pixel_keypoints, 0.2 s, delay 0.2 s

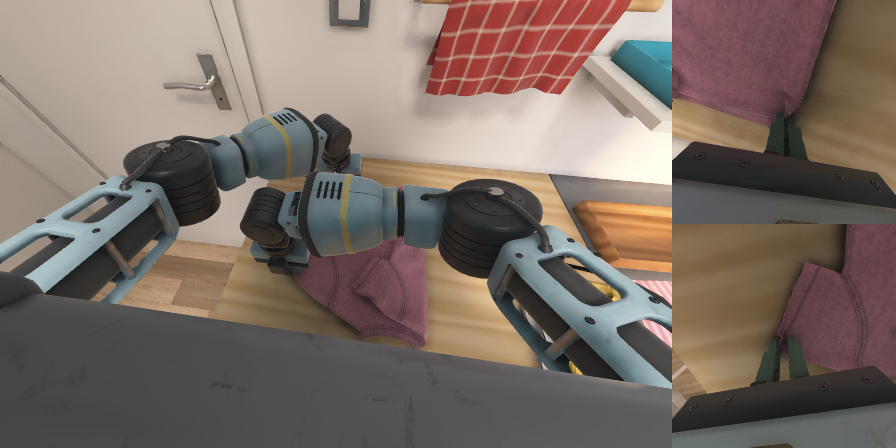R -102 107 560, 4 58 81, 99 9 -12, 12. L 29 -109 707, 20 40 90, -97 -3 22, 3. Base. Head 8 55. Camera 534, 0 -57 -82

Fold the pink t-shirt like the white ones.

R446529503452567502463568503 L501405500504444502514444499 B500500500
